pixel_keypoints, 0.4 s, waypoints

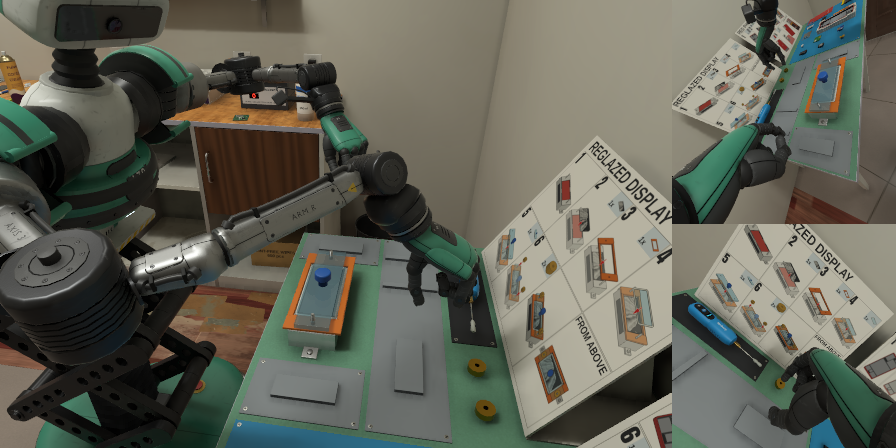R 147 106 627, -2 86 52, 100 5 -5, 25, tips 15 19 124, 15 74 125, 6 43 74, -10 40 66, -22 40 59. L 8 -90 931, -1 86 51, -58 -42 70, 0, tips 33 -78 95, 29 -110 121, 5 -40 64, -10 -38 59, -22 -38 54. Base. Camera 513, 1 -86 -51

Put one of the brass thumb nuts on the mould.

R661562480630663484659667479t500504499i500495500m500499500r500500499l501499500 L504353500t500499499m500500500r500500500l500500500 B500500500
